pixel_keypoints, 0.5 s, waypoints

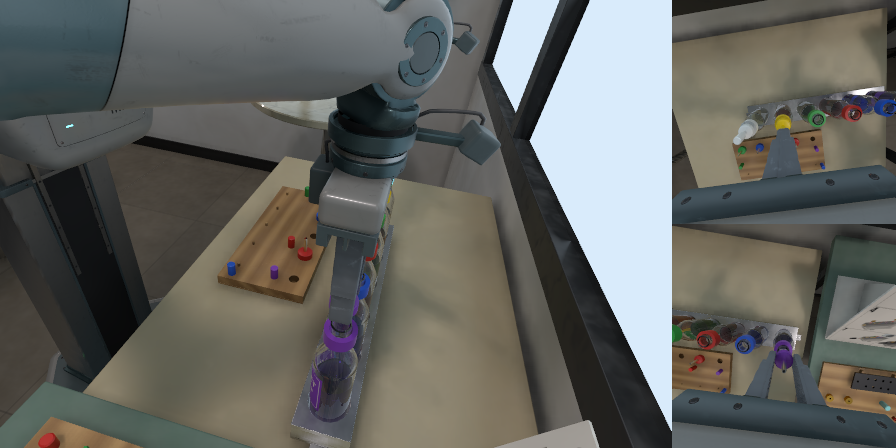R 10 81 406, -9 81 58, -24 55 -80, 31. L 94 -127 661, -9 81 58, -24 55 -80, 0. Base. Camera 559, 9 -81 -59

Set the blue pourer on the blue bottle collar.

R523472500510598470507617532 L547279544534384532537373548 B500500500
